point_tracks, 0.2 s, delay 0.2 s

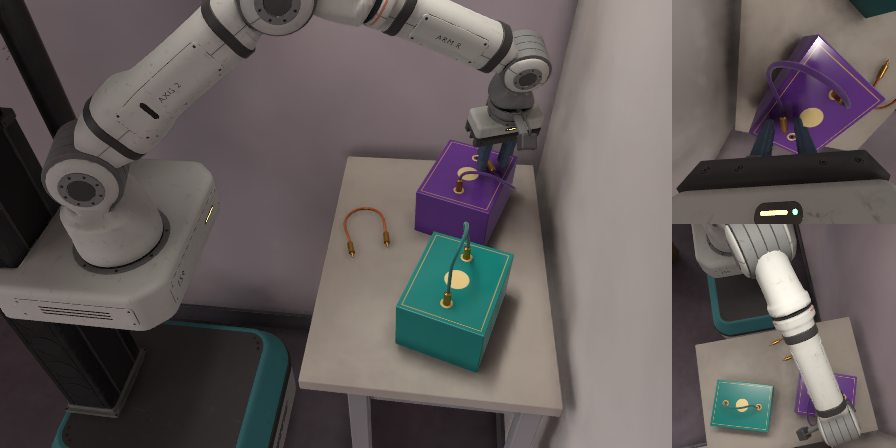R 277 -112 1045, 2 56 83, -98 18 -10, 28. Camera 1498, -6 -70 -71
0: (506.3, 111.2, 0.946)
1: (504.4, 157.4, 1.047)
2: (478.7, 162.1, 1.043)

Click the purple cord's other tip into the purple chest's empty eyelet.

0: (505.6, 116.7, 0.953)
1: (503.8, 162.0, 1.055)
2: (478.3, 166.7, 1.050)
